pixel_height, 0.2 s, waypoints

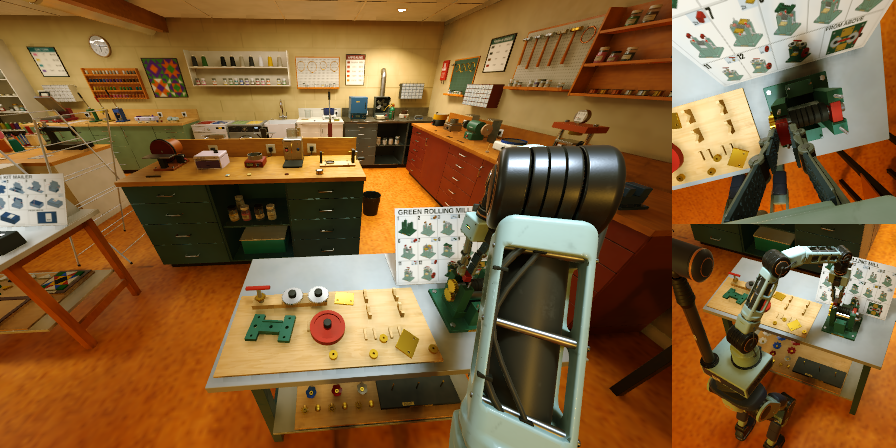R 399 478 503, 0 100 0, 100 0 7, 20. Base. Camera 678, 0 54 84, 100 0 0

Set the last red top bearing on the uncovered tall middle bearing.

R466267200501500499491 B500500500
